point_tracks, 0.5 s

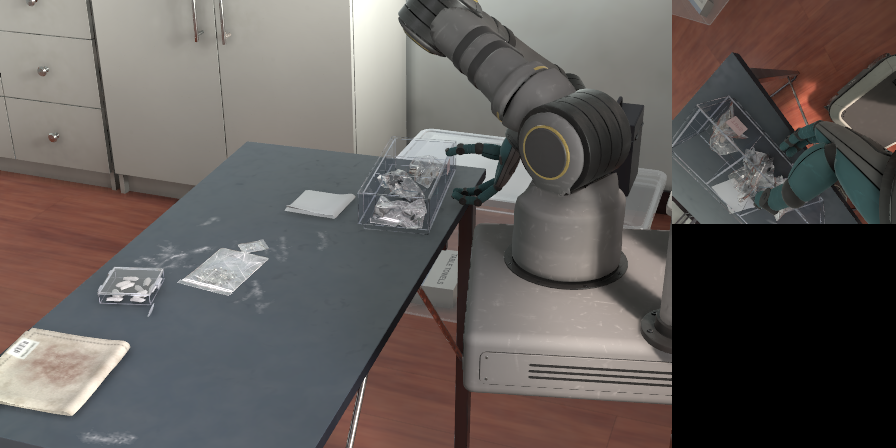R 192 -82 1712, -95 8 30, 20 89 41, 58, tips 13 4 105, 18 75 106, 4 75 105. Base. Camera 754, -3 -89 -45
0: (530.6, 164.8, 1.676)
1: (451.4, 149.3, 1.696)
2: (459.0, 193.7, 1.728)
3: (0.013, 0.004, 0.105)
4: (0.018, 0.075, 0.106)
5: (0.004, 0.075, 0.105)
base: (0.000, 0.000, 0.000)

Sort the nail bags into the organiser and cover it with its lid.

0: (554.3, 103.3, 1.618)
1: (471.5, 104.1, 1.655)
2: (489.2, 148.5, 1.679)
